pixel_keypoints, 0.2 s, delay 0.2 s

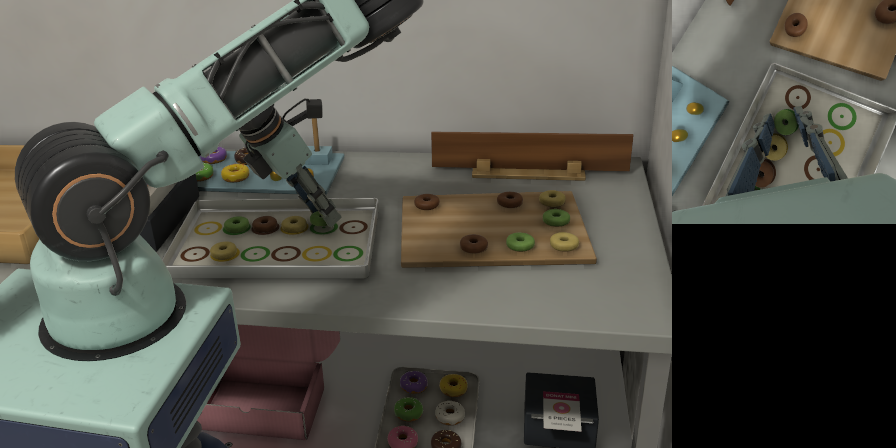R -24 -27 1333, 45 62 64, 53 38 -75, 38. Camera 664, -8 -87 -49

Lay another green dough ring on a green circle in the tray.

R450411505474472508497496501
